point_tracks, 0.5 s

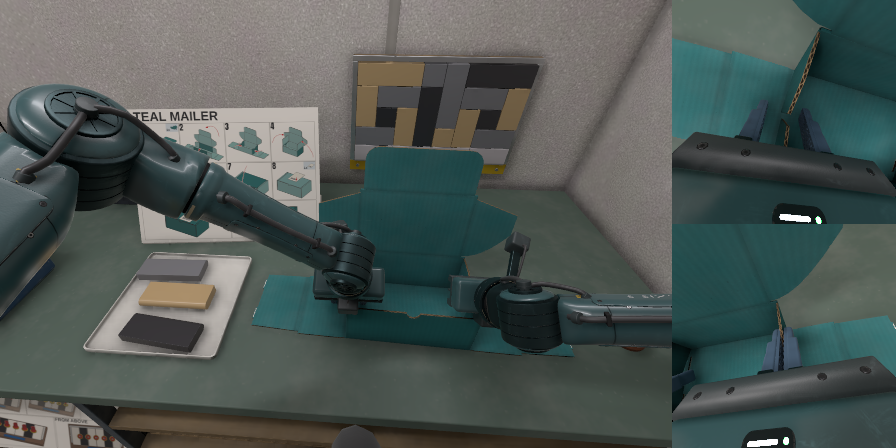R 238 106 581, 7 -1 100, 100 6 -7, 3. L 24 139 607, 3 44 90, 100 4 -5, 44. Base. Camera 1385, 0 -78 -63
0: (495.1, 297.8, 0.461)
1: (460.1, 281.1, 0.581)
2: (473.1, 282.0, 0.580)
10: (347.9, 279.0, 0.499)
11: (364.7, 297.5, 0.606)
12: (330.8, 295.9, 0.609)
base: (0.000, 0.000, 0.000)

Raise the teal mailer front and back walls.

0: (494.5, 300.9, 0.461)
1: (458.9, 284.9, 0.581)
2: (470.1, 285.5, 0.581)
10: (348.5, 280.6, 0.504)
11: (365.3, 298.7, 0.610)
12: (331.7, 296.1, 0.615)
